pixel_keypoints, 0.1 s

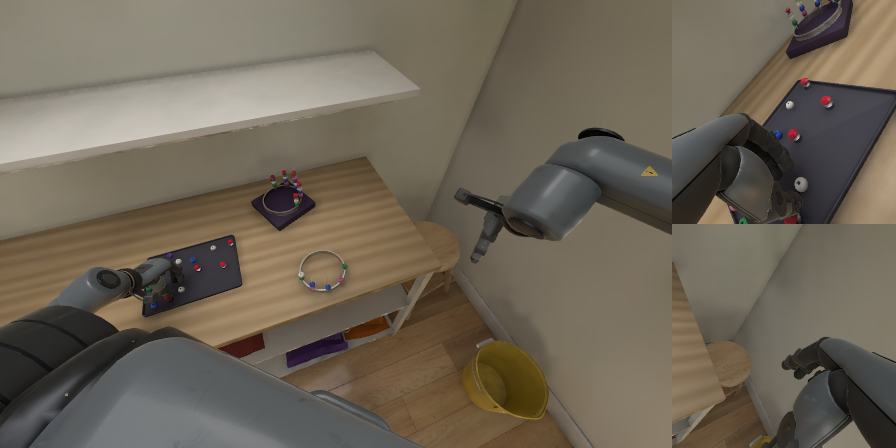R 306 26 527, 0 63 78, 61 -62 50, 96, tips 17 -13 122, 29 106 123, 6 107 125, -18 107 121. L -454 172 726, -1 64 77, -4 77 -64, 23, tips 16 -27 124, 25 -66 125, 6 -66 125, -13 -40 67. Camera 1501, 0 -63 -78

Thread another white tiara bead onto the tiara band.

R681455500 L317558507t500500500i500500500m500500500r500500500
